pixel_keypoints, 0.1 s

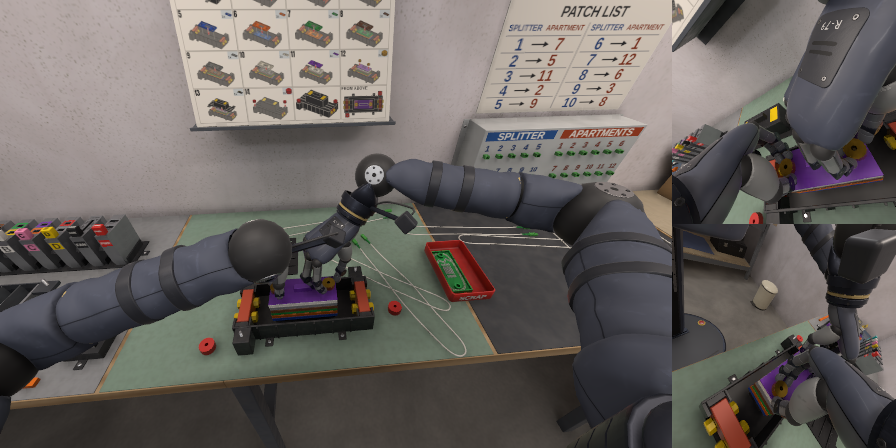R -13 111 534, -1 78 63, -85 32 -41, 20, tips 15 30 124, 24 65 126, 6 65 125, -10 40 66, -22 39 59. L -113 119 526, 0 78 63, 37 58 -72, 20, tips 15 -28 124, 23 -63 126, 7 -64 126, -10 -40 66, -21 -39 60. Base. Head -20 39. Camera 519, 0 -78 -63

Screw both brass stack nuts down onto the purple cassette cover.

R492515497501581490484587505t500501500i499498499m500498500r500500500l500500500 L430522499440602501441581496t501497500i500502500m500502499r500500499l500500500 B500500500
